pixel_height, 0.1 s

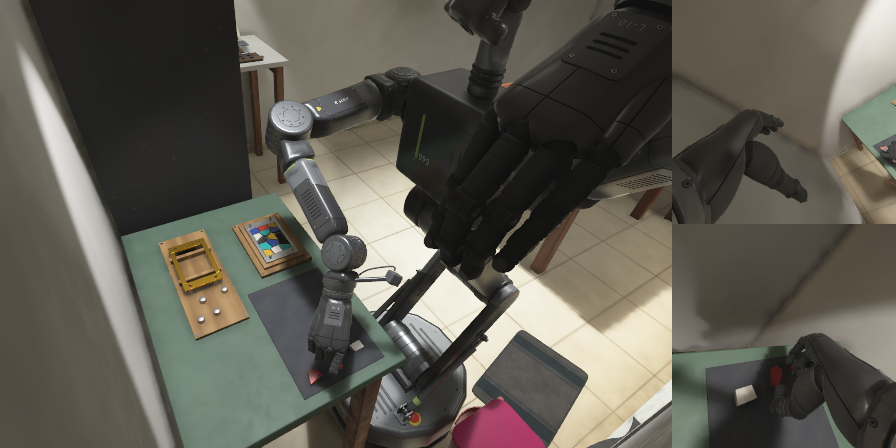R 44 737 443, -1 100 -2, -18 -3 -98, 20, tips 17 22 106, 17 71 108, 6 43 74, -10 40 66, -22 39 60. L 133 179 229, 0 100 0, 85 0 52, 96, tips 15 12 123, 21 -106 124, 4 -106 125, -13 -107 122, -28 -104 102. Base. Camera 756, 4 65 76, 100 -6 0

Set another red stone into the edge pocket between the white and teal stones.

R335358016499500500501t500500500i500500500m500500500r500500500l500500500 L502212577 B500500500
